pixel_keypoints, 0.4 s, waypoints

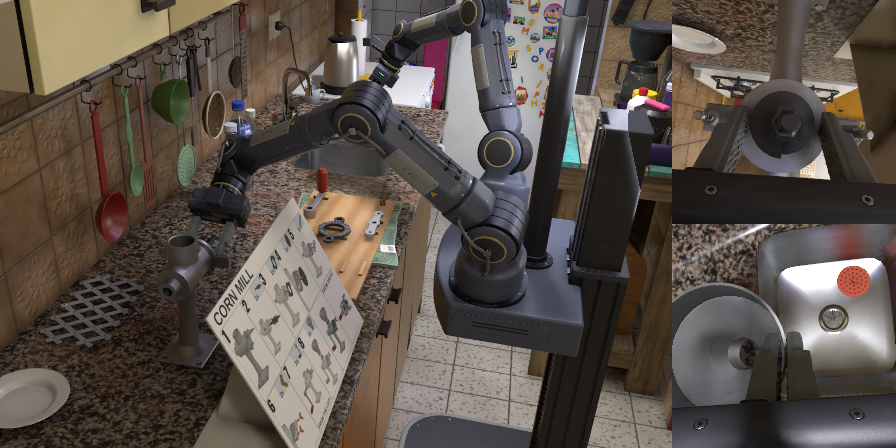R 82 -357 2094, -53 73 44, 23 -37 90, 4. L -250 47 1364, -24 82 -52, 97 17 -19, 54. Base. Camera 853, 3 -89 -46

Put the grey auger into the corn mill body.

R550264500526315502528314498 L394452522393531523357521523 B500500500
